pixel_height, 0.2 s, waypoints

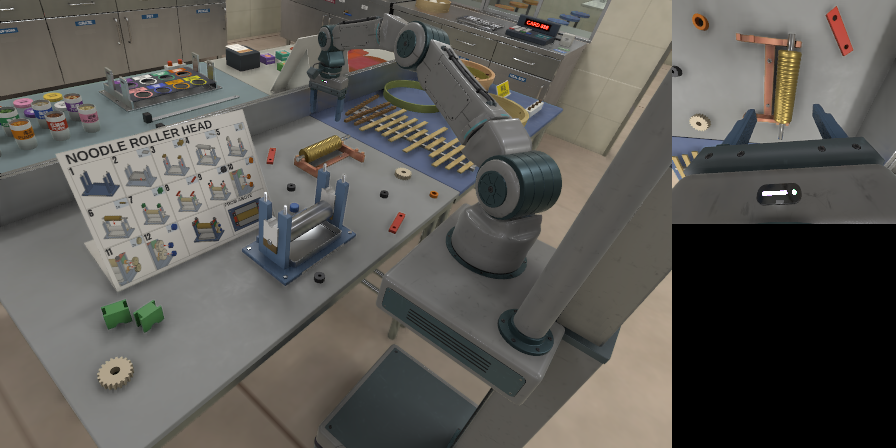R 33 549 1229, 1 100 -1, -87 1 50, 81. Base. Camera 717, 8 63 77, 99 -12 0

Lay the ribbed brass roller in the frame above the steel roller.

R323124121501517500500 B500500500
